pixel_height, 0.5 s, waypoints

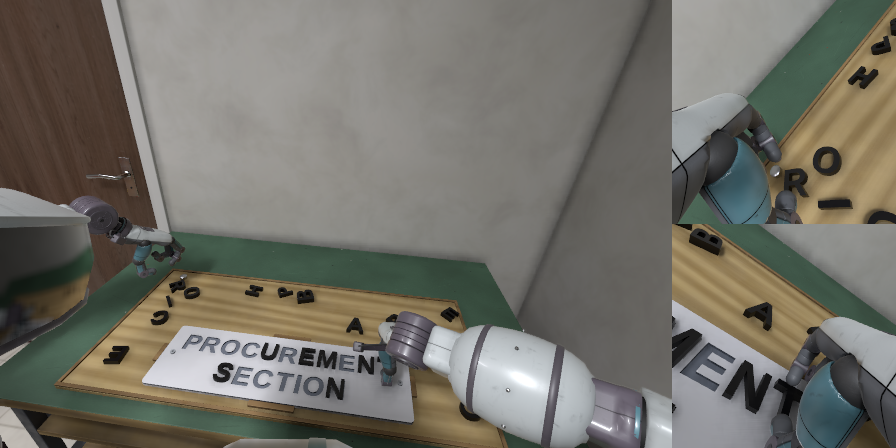R 156 663 521, 0 100 0, 12 0 99, 23, tips 25 28 133, 25 88 136, 9 55 79. L -504 573 766, 0 100 0, -54 0 -84, 23, tips 24 -28 134, 25 -88 135, 9 -54 93. Base. Camera 689, 2 46 89, 100 -5 0

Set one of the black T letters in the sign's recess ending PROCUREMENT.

R384367019500501500485t500509498i501490497m500500500 L162268116500500500500t500501500i500500500m500500500 B500500500
